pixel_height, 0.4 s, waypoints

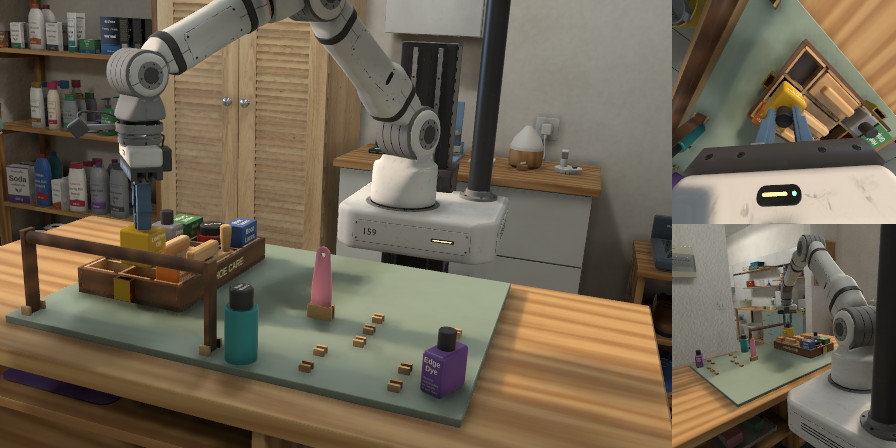R -289 297 1031, 0 100 1, -41 -1 91, 22. Base. Camera 440, 1 27 96, 100 -5 0

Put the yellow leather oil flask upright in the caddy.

R141220139500500500496 B500500500
